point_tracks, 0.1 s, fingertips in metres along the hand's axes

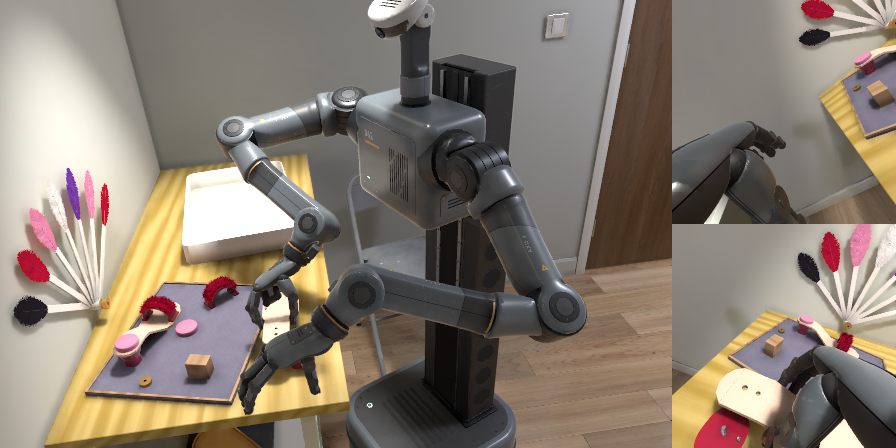R -130 206 1147, 10 99 12, -100 10 0, 49, tips 17 11 124, 26 75 125, 6 78 124, -13 42 57. L -92 278 890, -14 93 33, 94 2 35, 96, tips 17 13 122, 29 -106 123, 6 -107 125, -18 -107 121. Base. Camera 815, -8 -86 -50
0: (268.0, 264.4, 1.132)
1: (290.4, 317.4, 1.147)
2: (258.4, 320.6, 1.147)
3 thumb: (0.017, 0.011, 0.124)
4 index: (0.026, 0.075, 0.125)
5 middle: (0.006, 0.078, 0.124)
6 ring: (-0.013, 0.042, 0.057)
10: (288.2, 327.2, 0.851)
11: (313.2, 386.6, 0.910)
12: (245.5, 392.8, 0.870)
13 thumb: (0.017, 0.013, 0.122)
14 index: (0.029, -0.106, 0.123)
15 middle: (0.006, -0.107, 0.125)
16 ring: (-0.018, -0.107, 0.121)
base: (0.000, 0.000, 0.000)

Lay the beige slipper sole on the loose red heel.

0: (276.3, 265.5, 1.133)
1: (295.2, 318.6, 1.148)
2: (270.0, 321.0, 1.149)
3 thumb: (0.019, 0.037, 0.120)
4 index: (0.025, 0.062, 0.122)
5 middle: (0.006, 0.067, 0.121)
6 ring: (-0.013, 0.041, 0.058)
10: (288.4, 327.2, 0.850)
11: (313.3, 386.6, 0.910)
12: (245.7, 392.8, 0.870)
14 index: (0.029, -0.106, 0.124)
